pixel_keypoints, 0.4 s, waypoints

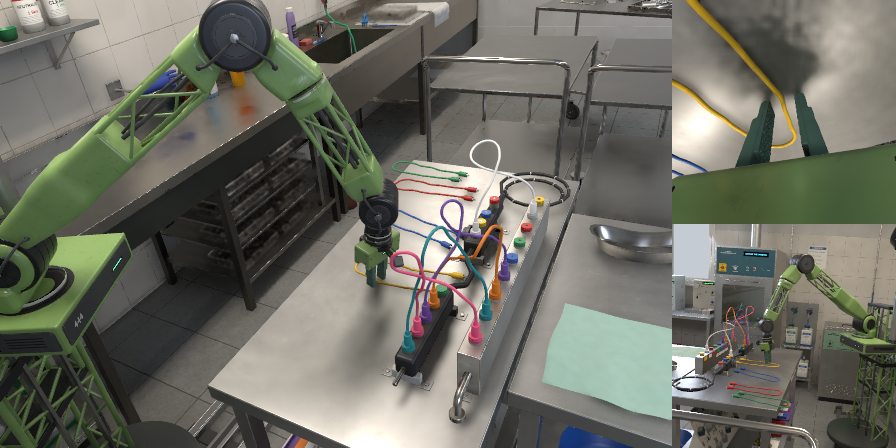R 100 144 1311, 2 79 62, -71 44 -54, 28. Base. Camera 829, -12 -84 -53

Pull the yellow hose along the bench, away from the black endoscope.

R540531501542581496535589505 B500500500
